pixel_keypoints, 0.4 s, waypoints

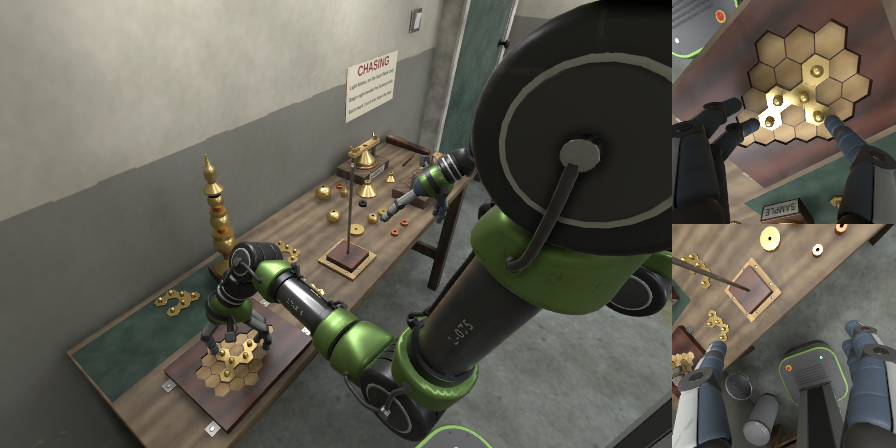R 188 -20 884, -26 61 75, 94 -3 35, 126, tips 0 -75 146, 12 74 147, -12 74 147. L -208 261 788, 4 82 57, -98 13 -13, 82, tips 0 55 146, 12 -54 147, -12 -35 147. Base. Camera 736, 2 -79 -61

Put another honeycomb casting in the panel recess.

R598435499 L411588474388639493439642489t500502499i500500500m500500500 B500500500
